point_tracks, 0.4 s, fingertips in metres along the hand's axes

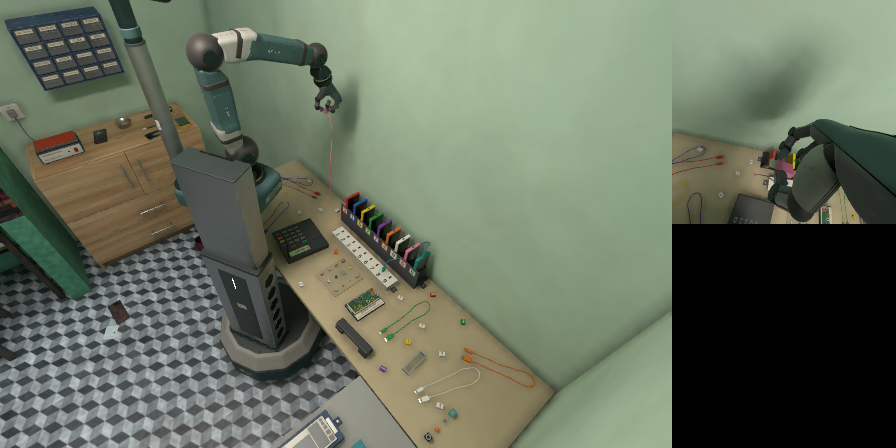R -47 -424 1347, -40 60 70, 90 12 41, 3, tips 18 34 107, 25 58 108, 7 45 63. Base. Camera 1249, 1 -69 -73
0: (335.2, 84.8, 1.264)
1: (320.0, 111.4, 1.343)
2: (325.5, 112.9, 1.352)
3 thumb: (0.018, 0.034, 0.107)
4 index: (0.025, 0.058, 0.108)
5 middle: (0.007, 0.045, 0.063)
base: (0.000, 0.000, 0.000)

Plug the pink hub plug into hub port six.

0: (335.2, 84.7, 1.264)
1: (320.4, 111.5, 1.343)
2: (325.2, 112.8, 1.351)
3 thumb: (0.021, 0.045, 0.102)
4 index: (0.021, 0.046, 0.100)
